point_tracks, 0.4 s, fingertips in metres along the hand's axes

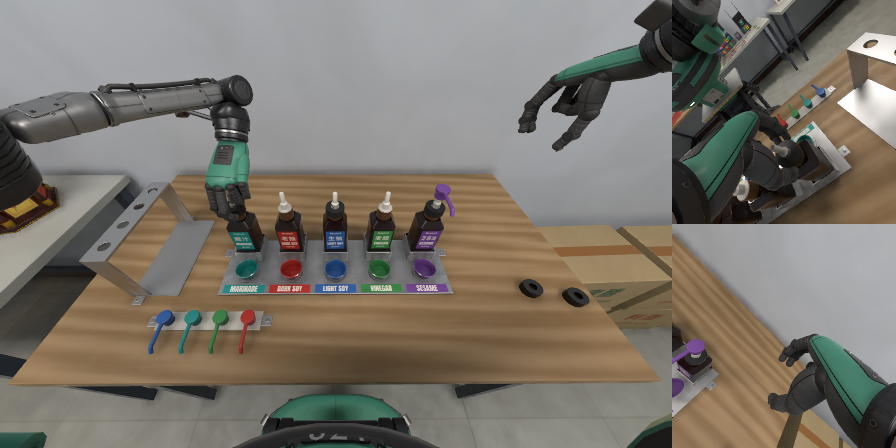R 372 -162 401, 0 68 73, -21 -72 66, 52, tips 15 13 124, 24 80 126, 6 80 126, -10 40 66, -21 39 59. L -224 -38 495, -1 68 74, 10 -73 67, 40, tips 15 -17 125, 24 -73 126, 5 -72 125, -10 -43 56, -22 -41 51. Base. Head 0 41. Camera 518, 0 -68 -73
0: (601.8, 48.4, 0.312)
1: (560.7, 142.0, 0.377)
2: (527.4, 123.8, 0.425)
3 thumb: (0.015, 0.013, 0.124)
4 index: (0.024, 0.080, 0.126)
5 middle: (0.006, 0.080, 0.126)
6 ring: (-0.010, 0.040, 0.066)
7 little: (-0.021, 0.039, 0.059)
10: (212.2, 157.1, 0.406)
11: (238.8, 196.8, 0.515)
12: (227.9, 215.3, 0.474)
13 thumb: (0.015, -0.017, 0.125)
14 index: (0.024, -0.073, 0.126)
15 middle: (0.005, -0.072, 0.125)
16 ring: (-0.010, -0.043, 0.056)
17 little: (-0.022, -0.041, 0.051)
base: (0.000, 0.000, 0.000)
head: (-0.001, 0.722)

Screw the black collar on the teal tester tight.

0: (601.6, 48.2, 0.312)
1: (560.4, 141.9, 0.376)
2: (527.2, 123.7, 0.424)
5 middle: (0.006, 0.081, 0.126)
10: (211.4, 156.9, 0.407)
11: (226.3, 198.7, 0.510)
12: (240.3, 213.4, 0.478)
13 thumb: (0.015, -0.015, 0.125)
14 index: (0.024, -0.077, 0.125)
15 middle: (0.006, -0.077, 0.125)
16 ring: (-0.010, -0.041, 0.062)
17 little: (-0.021, -0.039, 0.057)
